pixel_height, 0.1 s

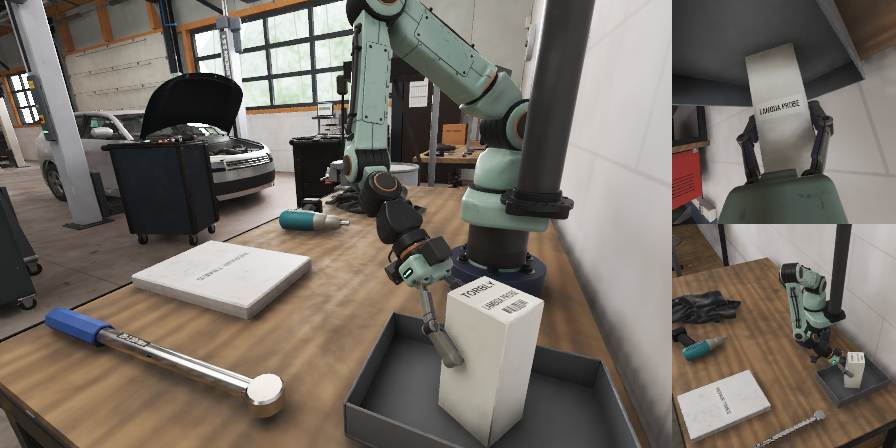R 134 220 269, 40 64 -66, 86 0 52, 58. Camera 305, -1 31 95, 100 4 0

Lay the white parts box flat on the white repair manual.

R471332094501500501487
